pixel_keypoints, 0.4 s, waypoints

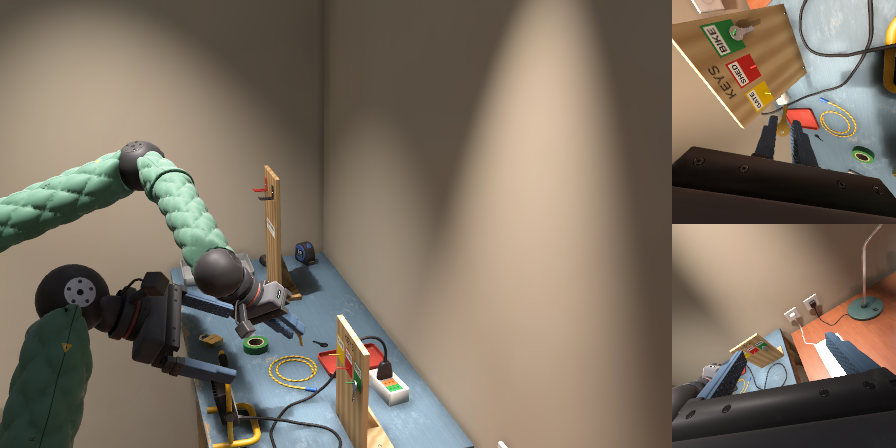R -155 162 951, 84 33 43, 15 62 -77, 110. L -83 208 1342, 61 57 54, -78 33 54, 19. Base. Camera 863, 1 -94 -34

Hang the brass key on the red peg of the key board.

R305638500 L418653476462694473470699467 B500500500
